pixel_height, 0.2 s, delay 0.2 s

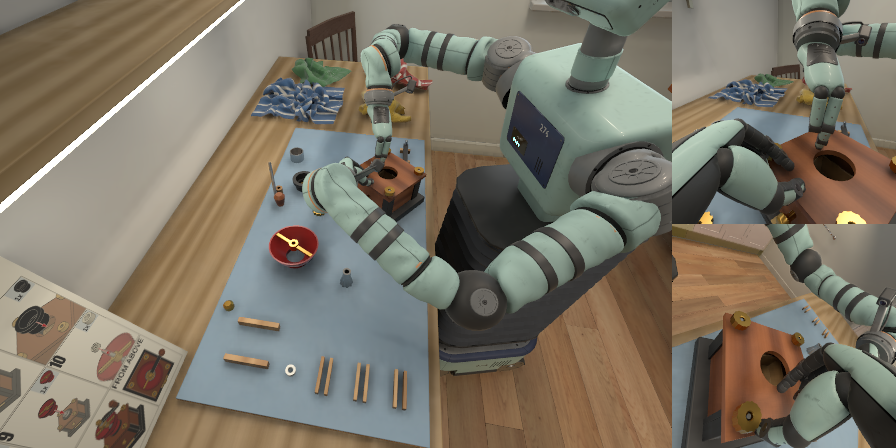R 107 478 628, 0 100 0, -2 0 -100, 20, tips 12 15 104, 13 60 105, 5 36 62. L 71 483 552, 65 68 33, 43 3 -90, 4, tips 15 -30 103, 15 -56 106, 5 -37 59. Camera 594, 0 76 66, 100 0 0

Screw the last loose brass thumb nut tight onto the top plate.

R383150114500500500497t500502500i500497500m500500501 L367182099497500500496t499500500i499509498m500500501
